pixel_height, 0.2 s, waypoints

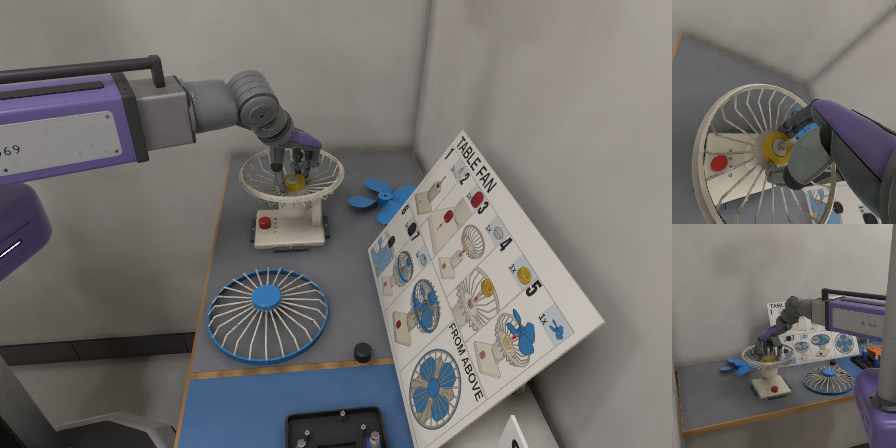R -82 464 752, 0 100 -2, 51 2 86, 50, tips 15 15 122, 24 80 123, 6 80 123, -8 31 76, -18 32 68. Camera 596, 1 61 79, 100 -1 0

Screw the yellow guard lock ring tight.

R292177133502446501500t500500500i500500500m500500500r500501502l500501502
